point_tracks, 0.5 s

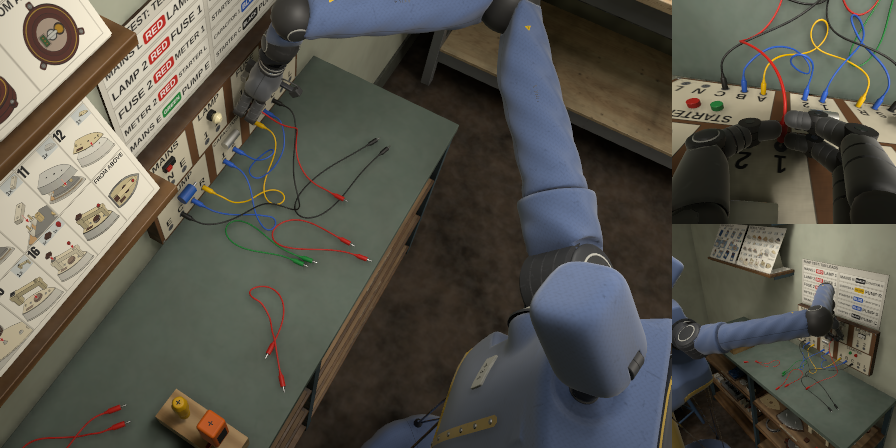R -200 -281 1556, -33 34 88, -42 78 -46, 2, tips 0 -14 160, 15 10 160, -15 11 162. Base. Camera 1489, 7 -48 -87
0: (263.6, 79.5, 1.450)
1: (254.2, 102.8, 1.561)
2: (249.8, 109.2, 1.551)
3: (0.000, -0.014, 0.160)
4: (0.015, 0.010, 0.160)
5: (-0.015, 0.011, 0.162)
base: (0.000, 0.000, 0.000)

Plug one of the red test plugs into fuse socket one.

0: (263.1, 78.3, 1.445)
1: (252.0, 100.7, 1.555)
2: (247.6, 106.4, 1.546)
3: (0.000, -0.007, 0.155)
4: (0.015, 0.006, 0.158)
5: (-0.015, 0.004, 0.158)
